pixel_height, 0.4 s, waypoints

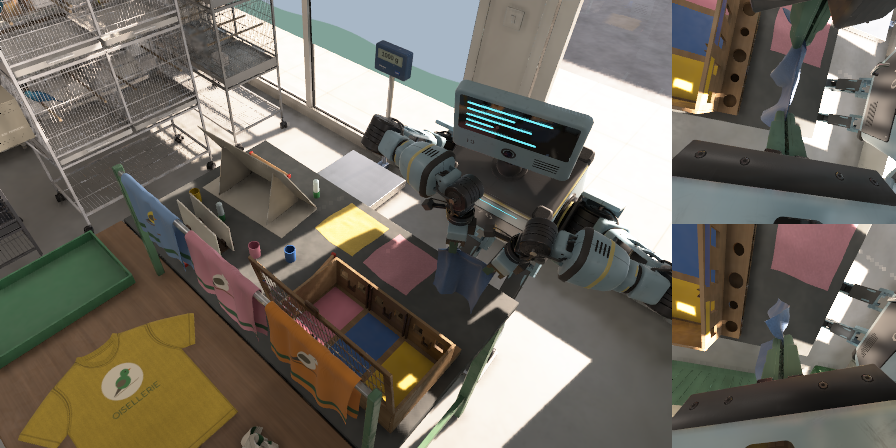R 323 984 870, 6 100 4, 24 -5 97, 3. L 405 984 795, -25 92 32, 68 -7 73, 2. Base. Camera 1242, 0 72 70, 100 0 0

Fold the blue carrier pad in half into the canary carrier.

R461243241507495493502 L496264241505500492498
